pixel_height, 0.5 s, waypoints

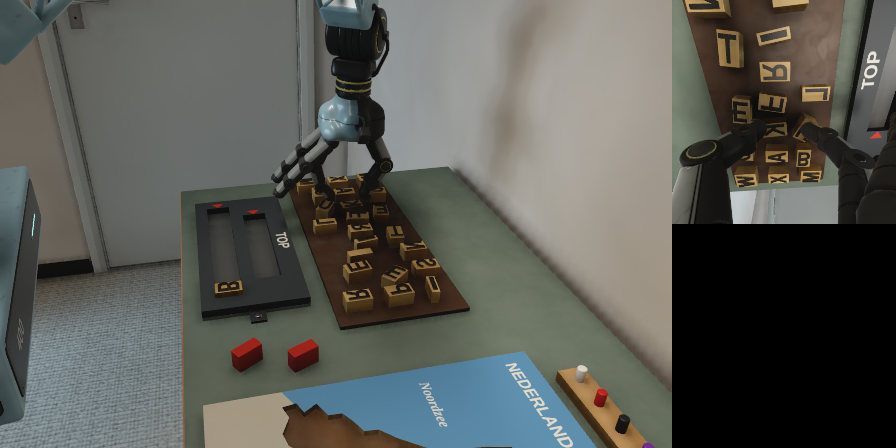R 25 471 953, -4 100 0, -99 -4 -14, 43, tips 0 -34 176, 30 124 157, 0 32 178, -30 124 157. Camera 536, 0 50 87, 100 -1 0

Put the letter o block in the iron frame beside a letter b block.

R375173060500503500499t500500500i500499500m500500500r500499500
